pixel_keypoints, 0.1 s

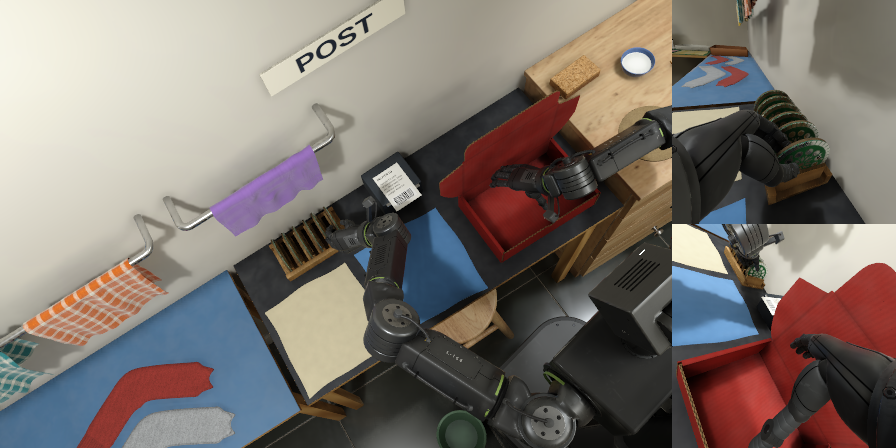R 422 -64 1390, 19 34 92, -83 -44 34, 81, tips 13 -25 95, 18 104 95, 3 104 96, -11 104 93, -24 100 76. L 3 6 1533, -21 -31 93, 85 -53 1, 18, tips 13 -24 104, 18 -54 105, 4 -54 105, -10 -55 102, -23 -57 92. Base. Camera 1502, -19 -34 -92

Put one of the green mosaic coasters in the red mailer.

R685425500t500500500i500500500m500500499r500500500l500500499 L511526501505497501495507501t500497500i500503500m500503500r500504500l500504500 B500500500
